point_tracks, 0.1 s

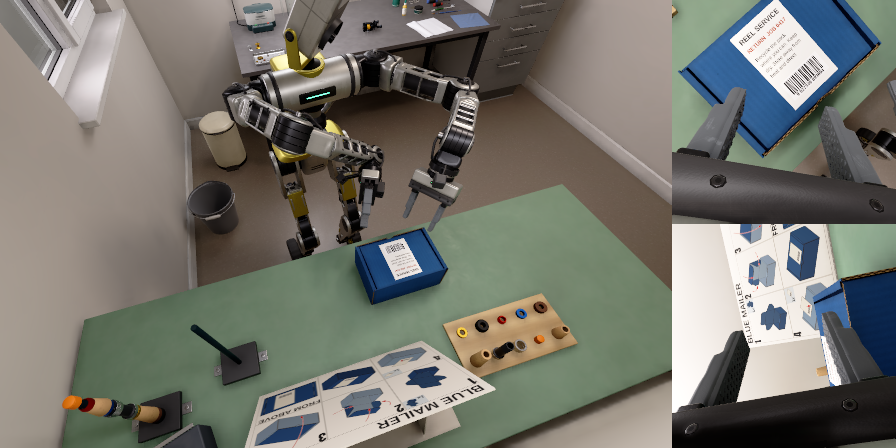R 79 -19 832, -14 87 -47, -1 47 88, 60. L 213 -11 787, -27 84 48, -79 -48 39, 60. Base. Camera 828, -3 -58 -81
0: (368.1, 180.3, 0.888)
1: (365.6, 208.6, 0.797)
2: (363.0, 223.1, 0.867)
10: (438.5, 176.1, 0.730)
11: (404.4, 211.3, 0.802)
12: (432.4, 226.2, 0.771)
base: (0.000, 0.000, 0.000)

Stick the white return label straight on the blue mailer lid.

0: (368.1, 180.5, 0.888)
1: (365.7, 208.7, 0.797)
2: (363.0, 223.3, 0.868)
10: (447.1, 169.2, 0.718)
11: (411.7, 205.6, 0.791)
12: (440.4, 220.4, 0.760)
